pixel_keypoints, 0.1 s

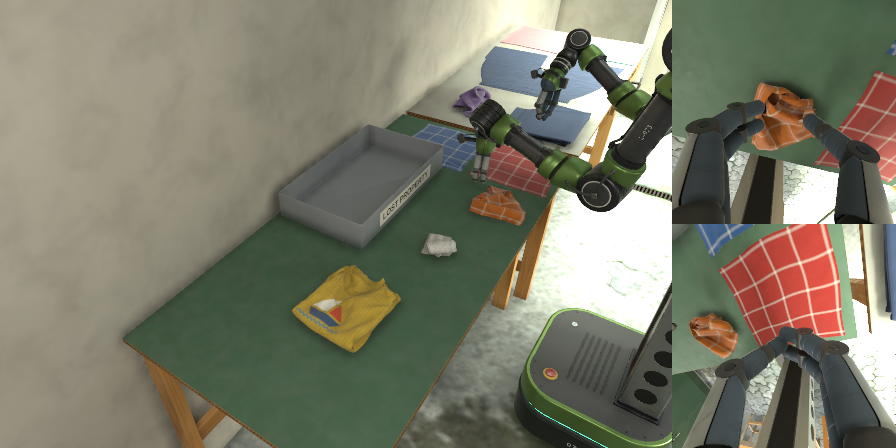R 674 -358 1707, -13 85 51, 77 -24 59, 0, tips 0 -5 145, 12 3 146, -12 4 146. L 444 -154 1590, 4 78 62, 38 -59 72, 42, tips 0 30 146, 12 -29 147, -12 -30 147. Base. Camera 1004, -4 -78 -62

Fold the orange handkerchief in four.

R715287497697342489704341500t500479501i500521501m500519501 L664384479660430478655444482t500495500i500505500m500506500 B500500500
